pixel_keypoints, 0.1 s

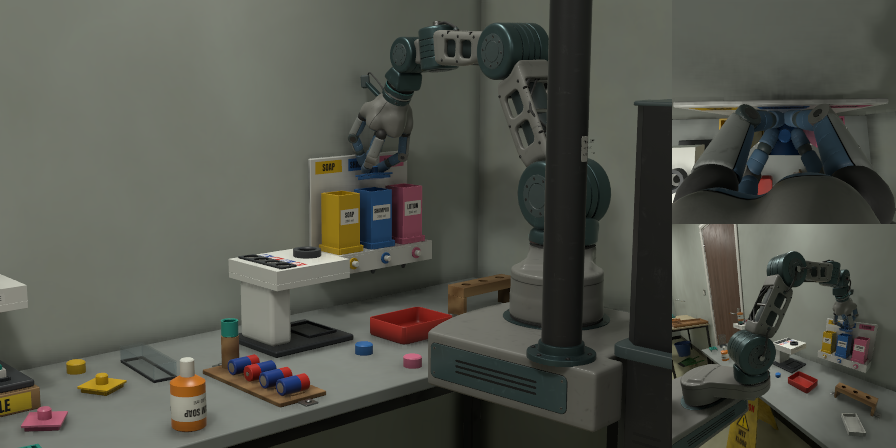R 69 -131 2149, -31 75 58, 93 36 3, 18, tips 0 -11 156, 12 0 157, 0 27 157, -23 0 157. Base. Camera 528, -1 -99 -16

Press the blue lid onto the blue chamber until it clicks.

R552340497526403500536409500t500502500i498500499m500496498r504500498
